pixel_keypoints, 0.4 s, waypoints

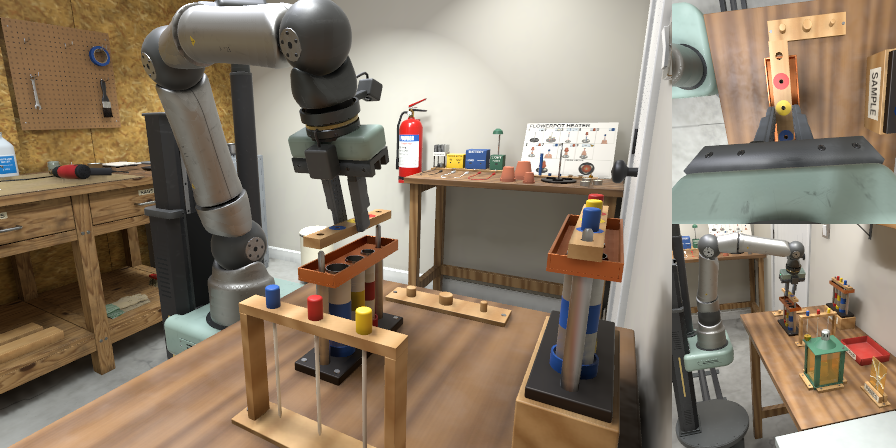R 20 -7 562, 19 86 47, 84 11 -53, 23. Camera 312, -2 -97 -24

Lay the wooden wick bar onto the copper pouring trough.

R497366501507495490520497512
